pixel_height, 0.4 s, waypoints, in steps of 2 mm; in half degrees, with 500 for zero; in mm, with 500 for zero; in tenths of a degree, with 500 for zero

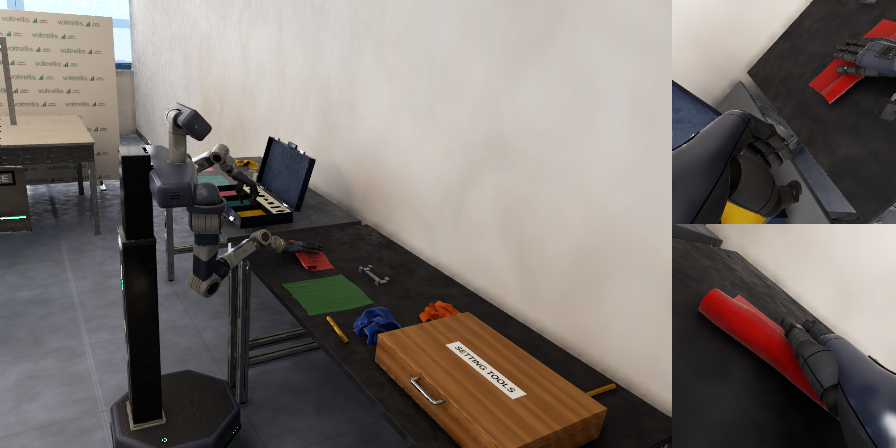R -75 977 2103, 37 91 20, 80 -42 42, 31, tips 57 102 76, 27 143 96, 4 154 102, -18 145 97, -39 121 88. L -329 767 2236, 0 100 1, -95 0 -31, 25, tips 15 -27 124, 21 -66 125, 4 -67 125, -13 -67 121, -28 -69 109. Base. Camera 1799, 3 35 94, 100 -8 0

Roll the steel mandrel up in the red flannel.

R303261410499500500501t498500498i500500500m500500500r500500500l500502497 L246200516500500500501t499501500i500500500m500499500r500500500l500500500 B500500500
